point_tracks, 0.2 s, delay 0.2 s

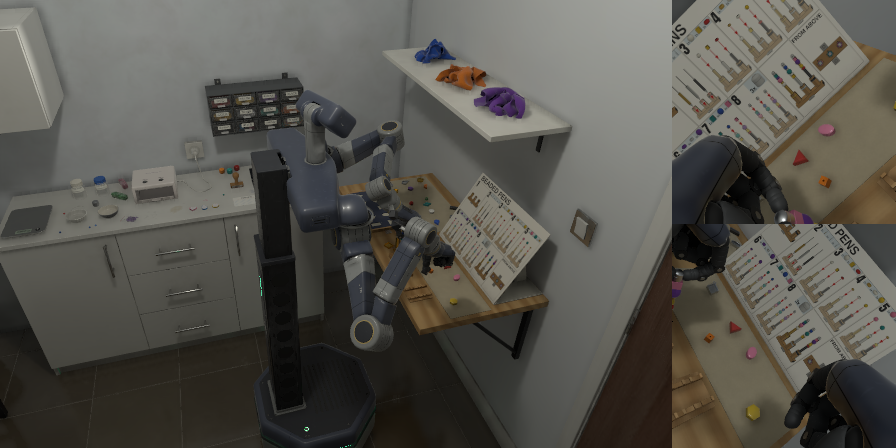R 295 139 1550, 0 82 57, 70 -41 59, 13, tips 17 27 106, 18 66 108, 6 43 74, -10 40 66, -21 39 59. L 254 54 1764, 0 82 57, -99 8 -11, 0, tips 17 -35 106, 18 -57 108, 7 -43 65, -10 -41 58, -22 -41 53. Base. Camera 2062, 0 -82 -57
0: (436.0, 236.9, 1.482)
1: (428.3, 271.0, 1.541)
2: (434.6, 266.1, 1.560)
3: (0.017, 0.027, 0.106)
4: (0.018, 0.066, 0.108)
5: (0.006, 0.043, 0.074)
6: (-0.010, 0.040, 0.066)
7: (-0.021, 0.039, 0.059)
10: (410.8, 209.8, 1.695)
11: (405.1, 238.8, 1.763)
12: (410.8, 238.4, 1.765)
13: (0.017, -0.035, 0.106)
14: (0.018, -0.057, 0.108)
15: (0.007, -0.043, 0.065)
16: (-0.010, -0.041, 0.058)
17: (-0.022, -0.041, 0.053)
base: (0.000, 0.000, 0.000)

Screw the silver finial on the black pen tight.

0: (435.9, 236.8, 1.482)
1: (428.3, 271.0, 1.541)
2: (434.6, 266.0, 1.560)
5: (0.006, 0.044, 0.073)
10: (411.1, 209.8, 1.696)
11: (405.2, 238.3, 1.766)
12: (411.1, 239.0, 1.763)
13: (0.020, -0.051, 0.096)
14: (0.022, -0.041, 0.098)
15: (0.007, -0.044, 0.063)
16: (-0.010, -0.042, 0.056)
17: (-0.022, -0.042, 0.051)
